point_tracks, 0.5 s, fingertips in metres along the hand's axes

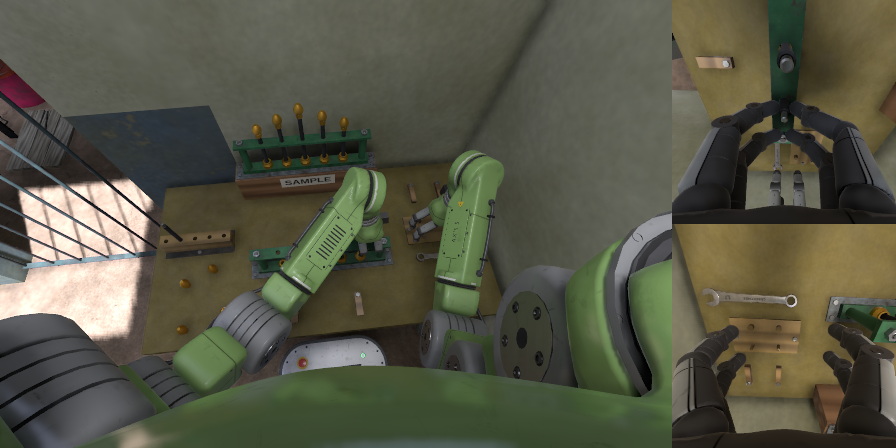R 263 11 812, 0 41 91, -98 16 -7, 100, tips 19 -59 147, 18 58 147, -18 57 147, -18 -56 147. L 86 42 802, 15 41 90, -11 -90 43, 10, tips 18 13 146, 18 -13 146, -18 -10 145, -18 10 145. Base. Camera 883, 0 -43 -90
0: (450.8, 206.2, 0.703)
1: (457.0, 223.5, 0.817)
2: (413.1, 230.9, 0.808)
3 thumb: (0.019, -0.059, 0.147)
4 index: (0.018, 0.058, 0.147)
5 middle: (-0.018, 0.057, 0.147)
6 ring: (-0.018, -0.056, 0.147)
10: (365.7, 219.6, 0.694)
11: (367.4, 233.9, 0.808)
12: (369.2, 244.6, 0.795)
13 thumb: (0.018, 0.013, 0.146)
14 index: (0.018, -0.013, 0.146)
15 middle: (-0.018, -0.010, 0.145)
16 ring: (-0.018, 0.010, 0.145)
base: (0.000, 0.000, 0.000)

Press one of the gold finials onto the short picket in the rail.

0: (432.1, 217.5, 0.675)
1: (432.8, 230.0, 0.793)
2: (400.9, 239.3, 0.782)
3 thumb: (0.019, -0.045, 0.147)
4 index: (0.018, 0.037, 0.147)
5 middle: (-0.018, 0.039, 0.147)
6 ring: (-0.018, -0.038, 0.147)
10: (362.9, 208.3, 0.651)
11: (364.8, 222.5, 0.769)
12: (367.6, 238.8, 0.750)
13 thumb: (0.018, 0.020, 0.146)
14 index: (0.018, -0.020, 0.146)
15 middle: (-0.018, -0.020, 0.146)
16 ring: (-0.018, 0.020, 0.146)
